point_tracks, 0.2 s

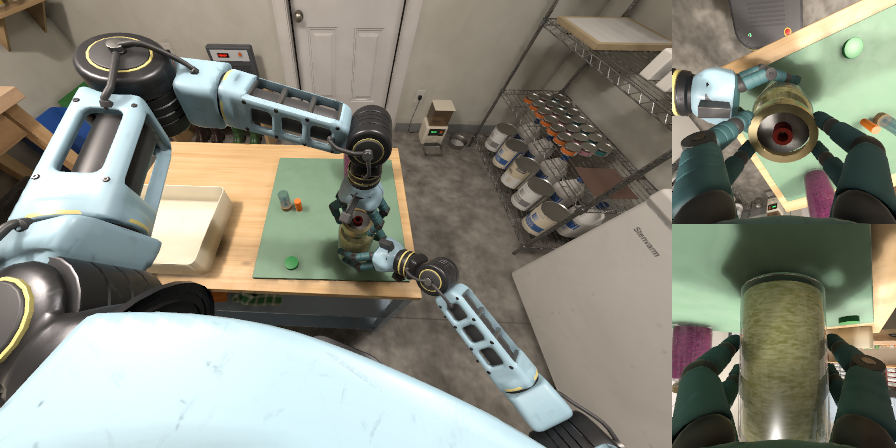R 57 53 611, -68 -24 69, -64 64 -41, 86, tips 19 -51 133, 19 51 134, -19 51 133, -19 -52 133. L 50 -11 520, 0 54 84, -91 -36 23, 59, tips 19 37 130, 19 -39 131, -19 -38 131, -19 38 131. Base. Head 21 57. Camera 1431, 0 -54 -84
0: (393.9, 257.6, 0.528)
1: (367.2, 229.6, 0.633)
2: (343.7, 256.0, 0.589)
3: (0.019, -0.051, 0.133)
4: (0.019, 0.051, 0.134)
5: (-0.019, 0.051, 0.133)
6: (-0.019, -0.052, 0.133)
10: (361.7, 182.8, 0.418)
11: (341.0, 212.5, 0.529)
12: (372.7, 224.5, 0.511)
13: (0.019, 0.037, 0.130)
14: (0.019, -0.039, 0.131)
15: (-0.019, -0.038, 0.131)
16: (-0.019, 0.038, 0.131)
base: (0.000, 0.000, 0.000)
head: (0.359, 1.001)

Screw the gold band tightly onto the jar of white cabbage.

0: (394.0, 257.5, 0.528)
1: (369.4, 227.2, 0.637)
2: (341.5, 258.5, 0.585)
3: (0.019, -0.061, 0.130)
4: (0.019, 0.062, 0.130)
5: (-0.019, 0.061, 0.129)
6: (-0.019, -0.062, 0.129)
10: (361.4, 186.2, 0.427)
11: (343.9, 215.9, 0.535)
12: (369.0, 225.5, 0.520)
13: (0.018, 0.017, 0.126)
14: (0.020, -0.005, 0.122)
15: (-0.018, -0.004, 0.122)
16: (-0.018, 0.005, 0.122)
